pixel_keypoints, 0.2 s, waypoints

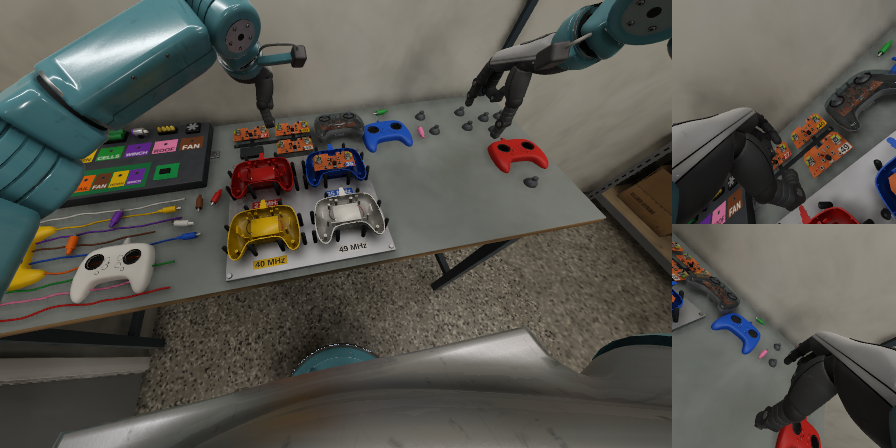R 278 -207 423, 0 50 86, -19 -85 49, 56, tips 15 -1 124, 15 95 126, 6 44 74. L -139 -230 485, 1 55 83, 19 82 -54, 28, tips 16 -17 106, 16 -77 107, 6 -43 74. Base. Camera 401, 0 -50 -86

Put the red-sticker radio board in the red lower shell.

R693219500657355496634317503t500500500i500500500m500500500 L388239602409340582410321583t501501500i500499500m500500500 B500501500
